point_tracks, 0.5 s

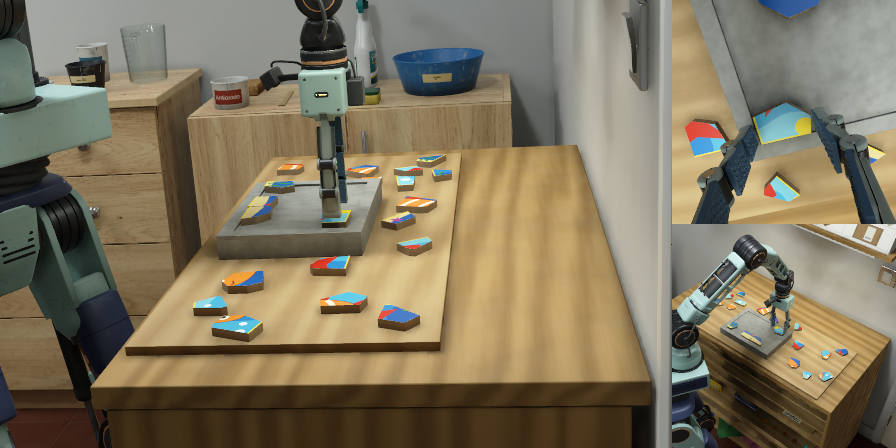R -2 -39 1547, 7 95 29, 13 -30 95, 62. Base. Camera 491, -7 -95 -29
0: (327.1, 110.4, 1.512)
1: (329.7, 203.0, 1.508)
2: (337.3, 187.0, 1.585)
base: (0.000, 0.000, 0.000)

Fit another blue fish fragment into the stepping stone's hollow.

0: (365.7, 89.1, 1.549)
1: (379.0, 176.2, 1.558)
2: (363.7, 167.8, 1.610)
